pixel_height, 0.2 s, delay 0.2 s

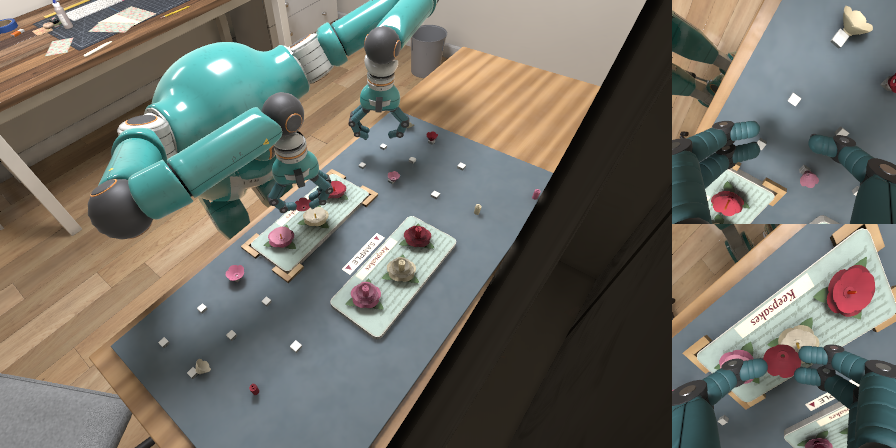R -115 640 588, 2 100 1, 95 -2 30, 27, tips 0 -24 129, 12 22 130, -12 17 130. L 58 646 816, -3 100 1, 99 3 -14, 46, tips 0 32 130, 12 -31 131, -12 -31 130. Base. Camera 715, -6 77 64, 100 7 0

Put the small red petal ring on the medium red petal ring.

R320192075500507499498t500501499i500500500m500498499 L390125067500465500501t500500500i500500500m500501500 B500500500
